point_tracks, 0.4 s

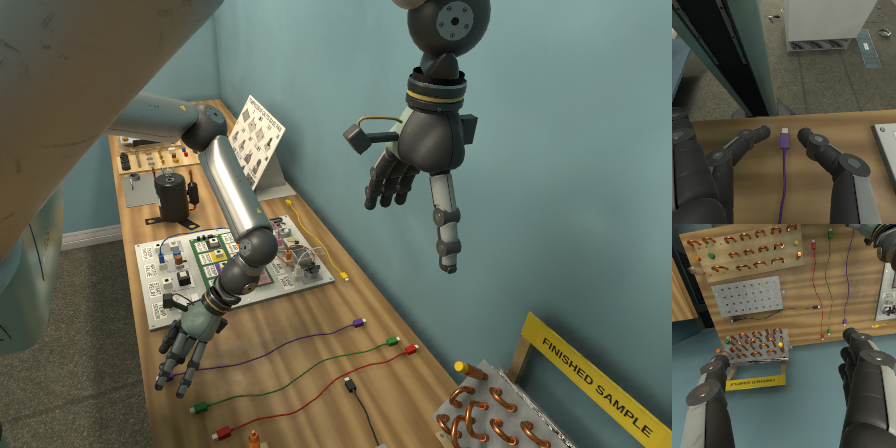R 95 0 550, -5 85 53, -38 -50 78, 126, tips 0 -75 145, 23 74 147, 0 74 147, -23 74 147. L -352 272 927, -69 72 12, -33 -45 83, 31, tips 0 25 145, 23 -102 130, 0 -23 147, -23 -102 129. Base. Camera 807, 5 -85 -53
0: (428.4, 128.9, 0.486)
1: (446.9, 256.3, 0.493)
2: (385.3, 195.6, 0.606)
3: (0.000, -0.075, 0.145)
4: (0.023, 0.074, 0.147)
5: (0.000, 0.074, 0.147)
6: (-0.023, 0.074, 0.147)
10: (202.7, 314.2, 0.913)
11: (164.6, 346.1, 0.948)
12: (165.1, 363.2, 0.906)
13: (0.000, 0.025, 0.145)
14: (0.023, -0.102, 0.130)
15: (0.000, -0.023, 0.147)
16: (-0.023, -0.102, 0.129)
base: (0.000, 0.000, 0.000)

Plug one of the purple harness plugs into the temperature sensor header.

0: (428.6, 128.9, 0.487)
1: (447.0, 256.1, 0.493)
2: (385.4, 195.5, 0.607)
10: (202.8, 315.4, 0.915)
11: (164.9, 347.2, 0.950)
12: (165.4, 364.5, 0.907)
14: (0.023, -0.102, 0.129)
15: (0.000, -0.024, 0.147)
